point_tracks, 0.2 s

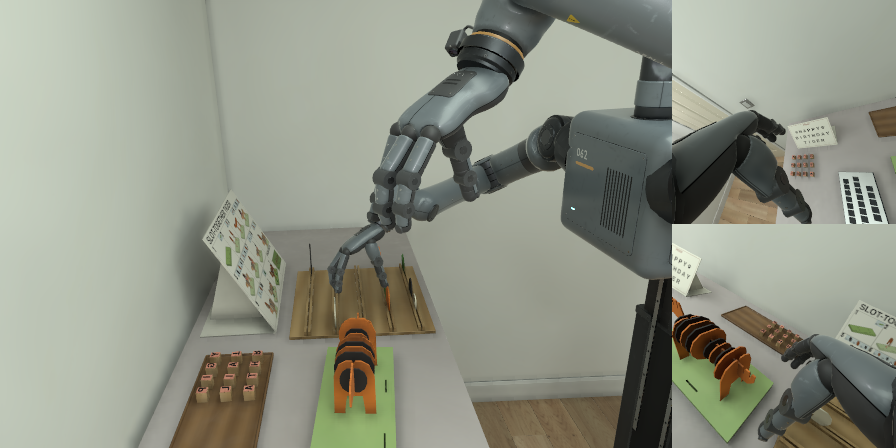R 56 134 1179, 8 100 6, -99 8 -14, 90, tips 17 -7 124, 28 100 125, 6 100 124, -17 100 121. L 97 -25 549, 5 94 34, 85 -21 47, 96, tips 17 13 122, 29 -106 123, 6 -107 125, -18 -107 121. Base. Camera 701, -4 -94 -34
0: (355.8, 229.6, 1.171)
1: (383.5, 280.2, 1.186)
2: (335.6, 285.1, 1.171)
3: (0.017, -0.007, 0.124)
4: (0.028, 0.100, 0.125)
5: (0.006, 0.100, 0.124)
6: (-0.017, 0.100, 0.121)
10: (429.2, 81.4, 0.508)
11: (468.0, 189.4, 0.576)
12: (382.4, 210.8, 0.522)
13: (0.017, 0.013, 0.122)
14: (0.029, -0.106, 0.123)
15: (0.006, -0.107, 0.125)
16: (-0.018, -0.107, 0.121)
base: (0.000, 0.000, 0.000)

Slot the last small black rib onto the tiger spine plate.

0: (357.6, 225.5, 1.202)
1: (384.0, 273.4, 1.230)
2: (339.6, 280.4, 1.198)
4: (0.029, 0.101, 0.125)
5: (0.006, 0.100, 0.125)
6: (-0.018, 0.100, 0.121)
10: (429.0, 81.6, 0.508)
11: (467.9, 189.6, 0.576)
12: (382.2, 211.0, 0.521)
